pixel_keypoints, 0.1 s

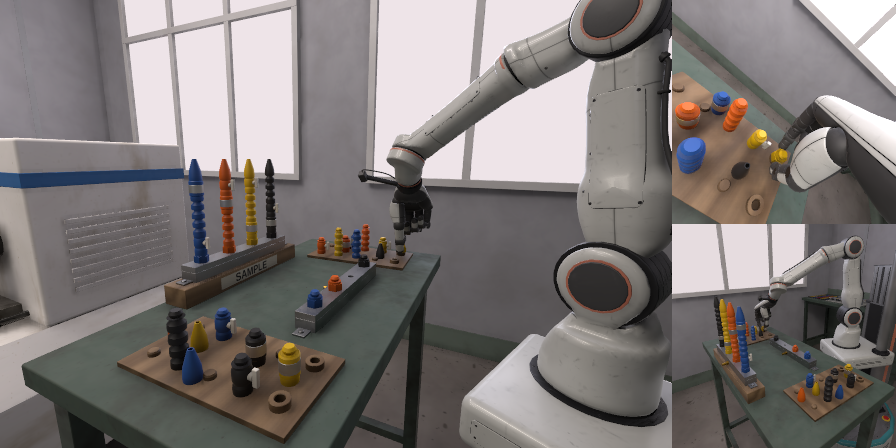R 191 61 959, -1 98 20, 32 -19 93, 13, tips 22 42 176, 22 89 178, 9 62 106, -14 57 94, -30 55 84. Base. Camera 1108, 1 -98 -20

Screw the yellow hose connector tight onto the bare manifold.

R566469500563531504564527496t500504500i500494500m500500500r500500500l500500500 B500500500
